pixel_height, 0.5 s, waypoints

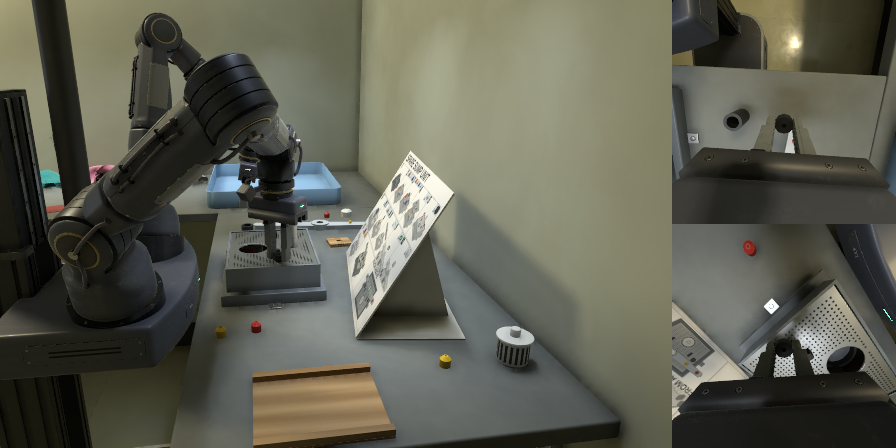R -112 357 930, 1 100 0, -89 1 46, 23. L -259 362 1345, -20 98 -2, -13 -1 99, 24. Base. Camera 451, 0 30 95, 100 -1 0

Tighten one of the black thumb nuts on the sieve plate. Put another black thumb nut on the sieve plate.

R278252094500500500477 L250197120499528515476 B500500500
